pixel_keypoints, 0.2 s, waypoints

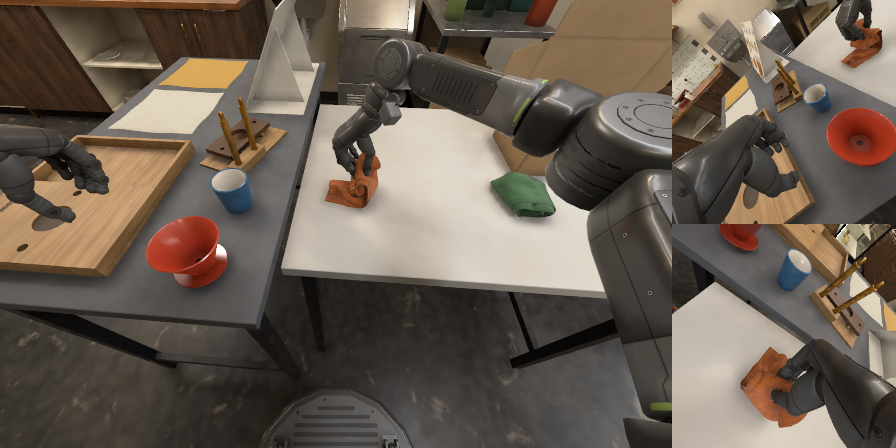R 47 -118 578, 22 64 74, -96 3 26, 8, tips 16 28 125, 22 50 126, 4 51 126, -12 48 122, -28 49 110. L -360 -35 361, 0 62 78, -21 77 -61, 39, tips 15 -20 124, 21 -74 125, 4 -73 126, -13 -74 122, -27 -76 109. Base. Head 0 43. Camera 423, 0 -62 -78

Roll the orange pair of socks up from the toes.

R483370559511432537503434538t501518494i498499498m500503498r499510501l498509500 L158341499227486495264439503t500500500i500500500m500500499r500499500l500500500 B500500500 E500499
